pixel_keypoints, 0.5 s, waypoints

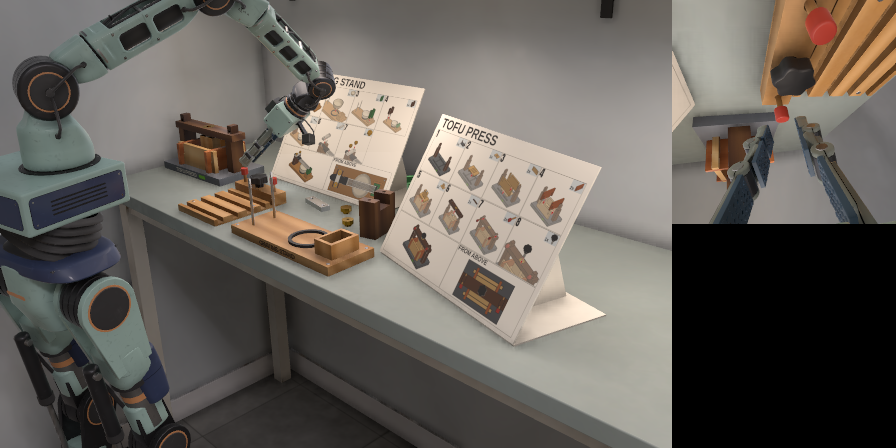R -210 -169 1836, -62 57 54, -40 36 -84, 30. Base. Camera 612, -5 -93 -37

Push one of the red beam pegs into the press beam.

R440368508417409507407418508 B500500500
